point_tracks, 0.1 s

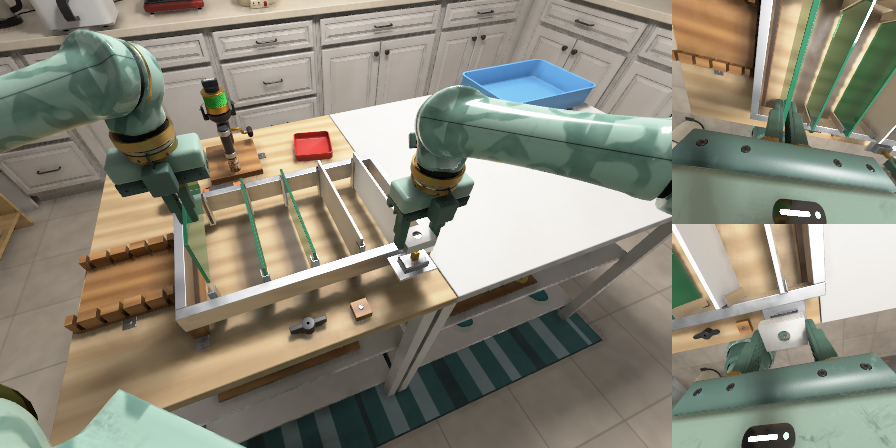R 137 19 516, 1 66 75, 94 -27 22, 55. L -233 -16 479, 1 67 75, 94 -27 23, 5. Base. Camera 542, -1 -67 -74
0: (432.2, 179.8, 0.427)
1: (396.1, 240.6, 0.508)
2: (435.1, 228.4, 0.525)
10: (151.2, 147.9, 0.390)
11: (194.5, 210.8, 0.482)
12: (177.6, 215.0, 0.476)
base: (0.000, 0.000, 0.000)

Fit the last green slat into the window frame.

0: (431.6, 180.1, 0.428)
1: (398.4, 239.8, 0.511)
2: (432.2, 229.2, 0.525)
10: (150.8, 147.4, 0.388)
11: (192.5, 210.7, 0.480)
12: (179.1, 214.0, 0.476)
